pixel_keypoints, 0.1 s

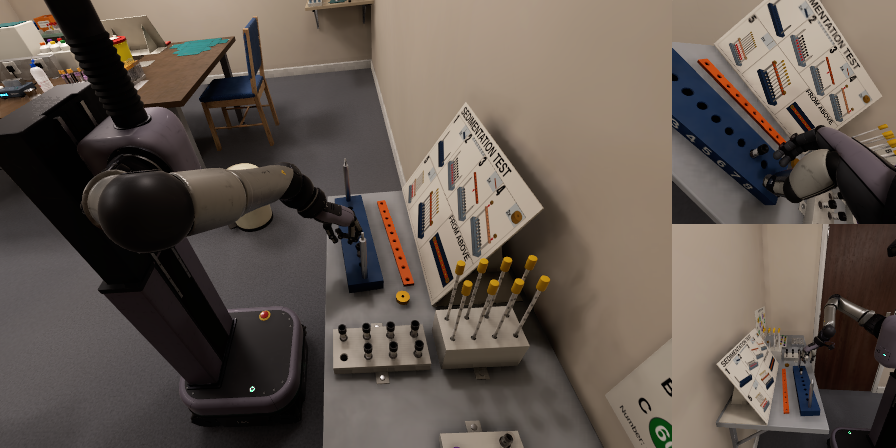R 15 32 748, 9 73 67, 100 -8 -6, 20, tips 13 23 105, 20 56 105, 6 56 105, -8 34 55. Base. Camera 1437, -9 -73 -67

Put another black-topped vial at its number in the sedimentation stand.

R482478430481544437496542438t499500500i500500500m500500500r500500500 B500500500
